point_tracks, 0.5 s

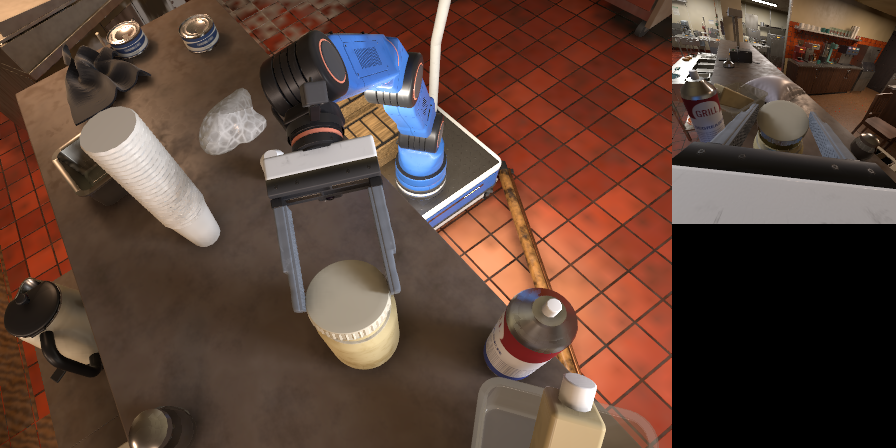R 11 74 457, 18 95 -26, -98 21 7, 93. Camera 1791, -16 -48 -86
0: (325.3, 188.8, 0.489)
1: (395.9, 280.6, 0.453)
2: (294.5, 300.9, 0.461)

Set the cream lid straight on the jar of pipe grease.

0: (325.6, 186.1, 0.503)
1: (389.6, 276.0, 0.468)
2: (299.9, 293.9, 0.475)
